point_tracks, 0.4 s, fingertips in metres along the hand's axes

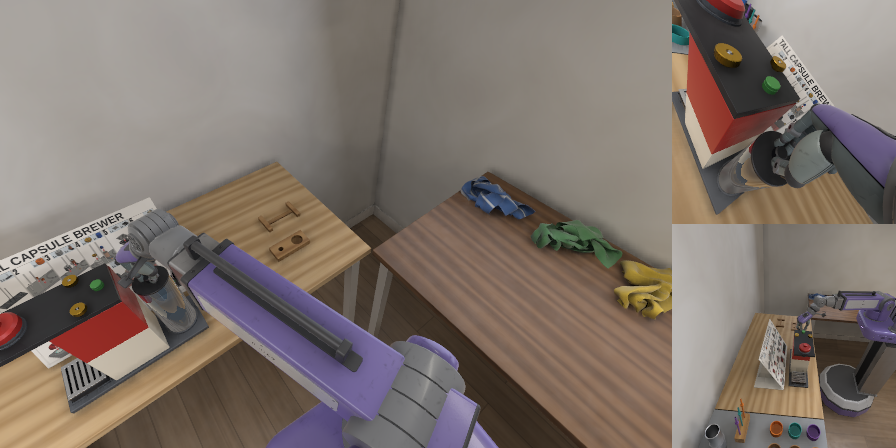R -442 124 756, -2 66 75, -93 -29 24, 12, tips 15 33 121, 23 60 122, 4 60 122, -8 28 65, -17 31 56. Base. Camera 895, 0 -66 -75
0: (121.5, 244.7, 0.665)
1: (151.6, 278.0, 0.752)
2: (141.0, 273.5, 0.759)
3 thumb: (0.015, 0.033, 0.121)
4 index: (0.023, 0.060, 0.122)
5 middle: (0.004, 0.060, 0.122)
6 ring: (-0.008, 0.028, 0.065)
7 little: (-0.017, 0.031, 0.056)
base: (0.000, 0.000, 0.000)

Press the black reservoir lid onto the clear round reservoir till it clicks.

0: (120.6, 243.9, 0.664)
1: (149.1, 276.6, 0.752)
2: (142.4, 273.8, 0.757)
3 thumb: (0.019, 0.062, 0.107)
4 index: (0.021, 0.047, 0.118)
5 middle: (0.005, 0.046, 0.115)
6 ring: (-0.008, 0.028, 0.063)
7 little: (-0.016, 0.031, 0.057)
